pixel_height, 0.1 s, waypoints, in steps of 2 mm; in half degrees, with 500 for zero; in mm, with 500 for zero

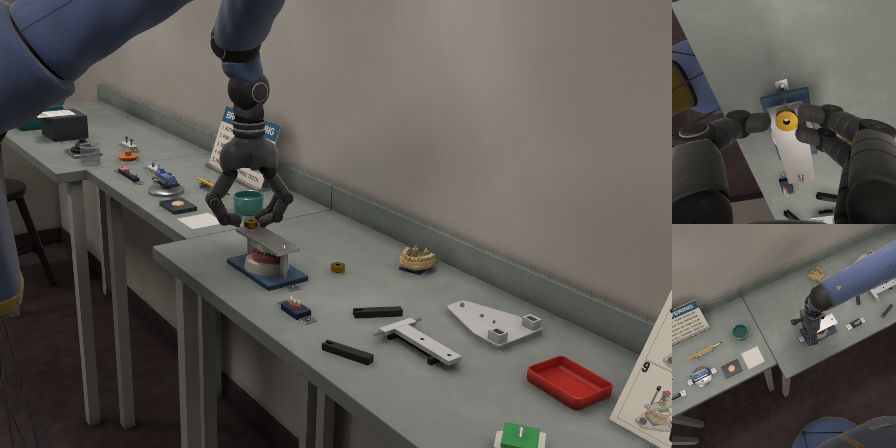R -149 512 1403, 0 100 0, 94 -1 34, 30, tips 0 -27 159, 15 25 160, -15 26 160. Camera 1413, 1 34 94, 100 -4 0

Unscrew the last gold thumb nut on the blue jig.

R248223451500530500501t500500500i500500500m500500500
